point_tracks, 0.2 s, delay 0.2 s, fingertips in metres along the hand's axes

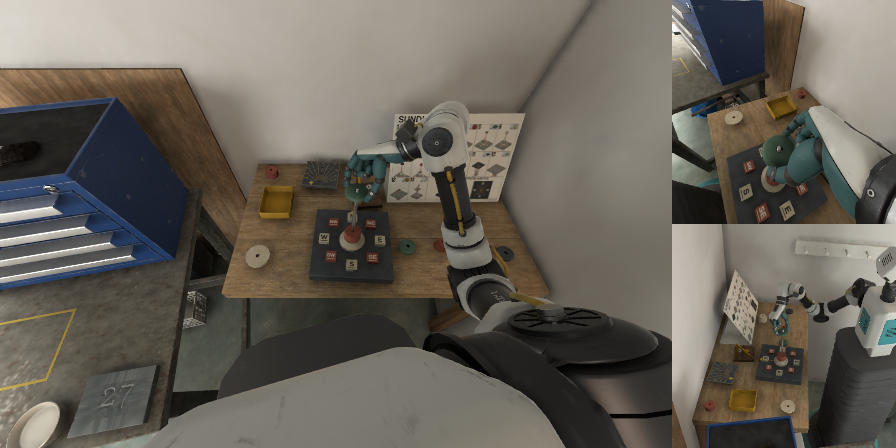R 51 -84 555, -34 78 52, -68 -59 43, 35, tips 16 11 125, 15 77 125, 7 45 63, -10 43 56, -22 42 51. Base. Camera 679, 0 -57 -82
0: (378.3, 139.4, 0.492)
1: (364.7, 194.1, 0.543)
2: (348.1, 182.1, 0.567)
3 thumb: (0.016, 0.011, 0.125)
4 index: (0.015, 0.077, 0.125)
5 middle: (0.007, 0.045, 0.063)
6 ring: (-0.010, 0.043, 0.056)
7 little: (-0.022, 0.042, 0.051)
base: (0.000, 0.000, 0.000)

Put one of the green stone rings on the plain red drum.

0: (374.1, 164.5, 0.548)
1: (360.0, 210.3, 0.602)
2: (349.1, 201.8, 0.619)
3 thumb: (0.017, 0.024, 0.123)
4 index: (0.016, 0.065, 0.123)
6 ring: (-0.010, 0.043, 0.055)
7 little: (-0.021, 0.041, 0.052)
